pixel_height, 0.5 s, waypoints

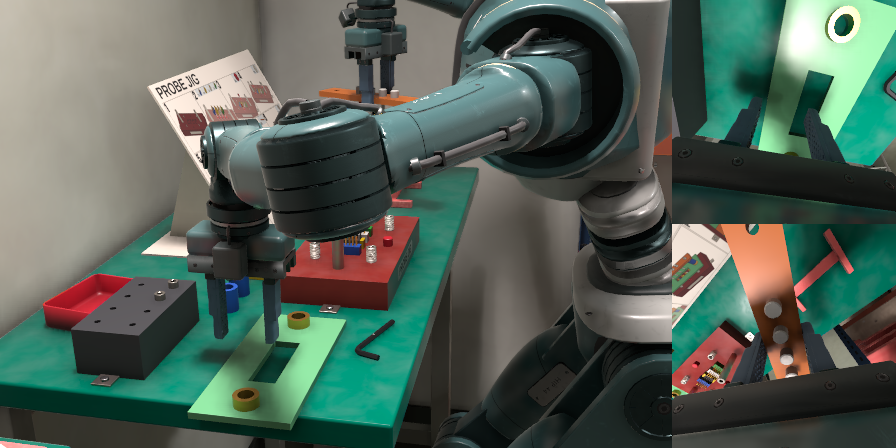R 63 257 1410, 0 100 0, 68 0 73, 40. L -115 412 846, -1 100 -1, 97 1 -24, 50. Base. Camera 456, -1 32 95, 100 3 0

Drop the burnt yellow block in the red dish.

R376097200500500500490 L304210136501500499497 B500500500
